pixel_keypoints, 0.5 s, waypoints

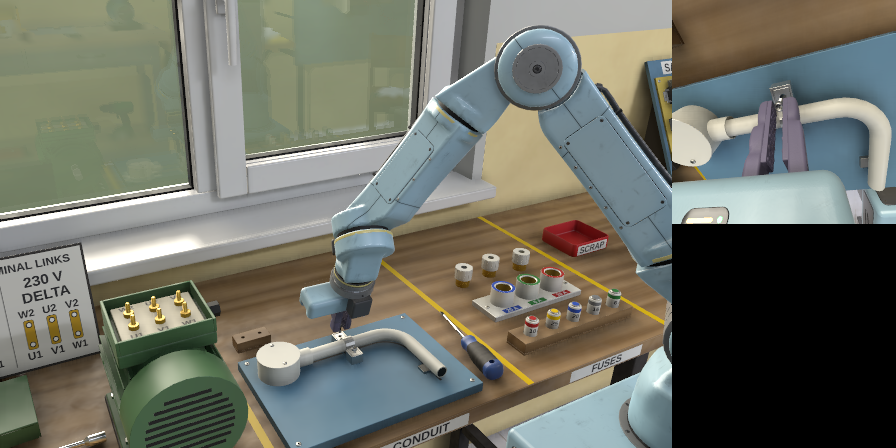R 12 161 1049, -14 75 65, 90 -17 40, 8. Base. Camera 651, 1 -91 -42

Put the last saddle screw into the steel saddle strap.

R521571506500651503513646502
